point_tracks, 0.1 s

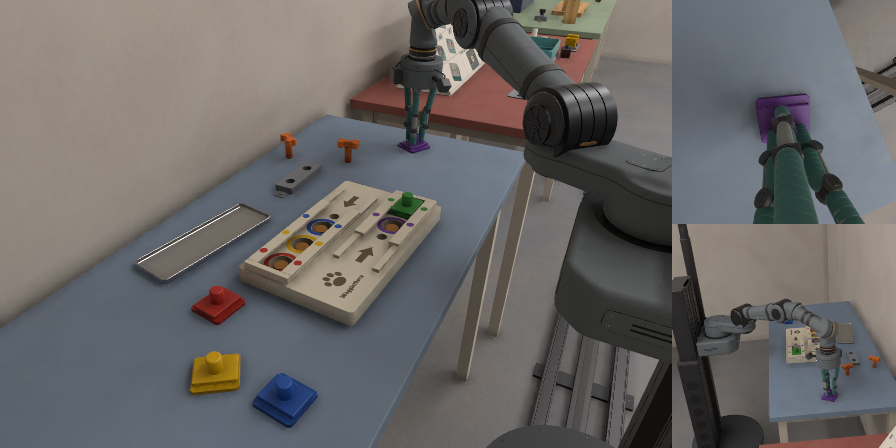R 200 -223 1325, 0 83 55, 30 -53 79, 21. Base. Camera 555, 0 -84 -54
0: (417.9, 89.5, 1.258)
1: (412.1, 138.6, 1.309)
2: (415.0, 132.3, 1.341)
base: (0.000, 0.000, 0.000)

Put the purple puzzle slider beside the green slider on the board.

0: (417.7, 84.8, 1.242)
1: (412.1, 134.2, 1.295)
2: (414.6, 128.8, 1.323)
